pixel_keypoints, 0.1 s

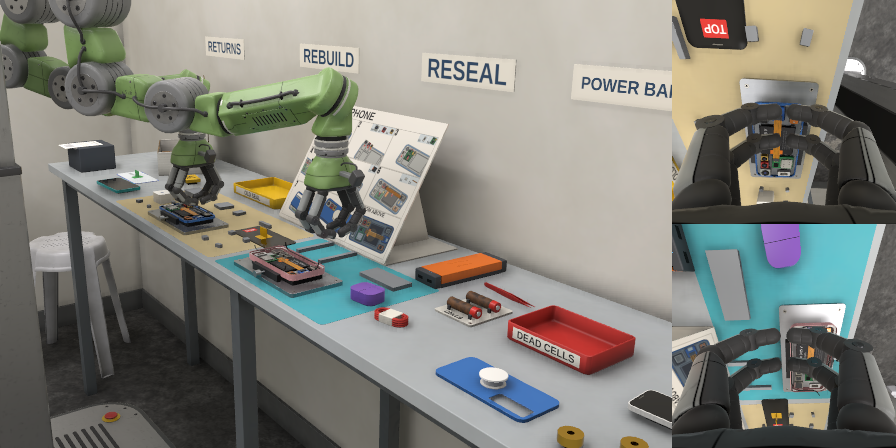R -9 22 1331, 0 96 28, -82 16 -55, 5, tips 18 -11 131, 18 11 131, -18 11 130, -18 -11 131. L -316 -44 1662, 0 96 28, -80 17 -58, 4, tips 19 10 130, 18 -10 130, -18 -10 130, -18 10 130. Base. Camera 485, 0 -96 -28

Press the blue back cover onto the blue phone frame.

R494421500t500500500i500500500m500500500r500500500 L357391500355470500365468500t500500500i500500500m500500500r500499500 B495461501
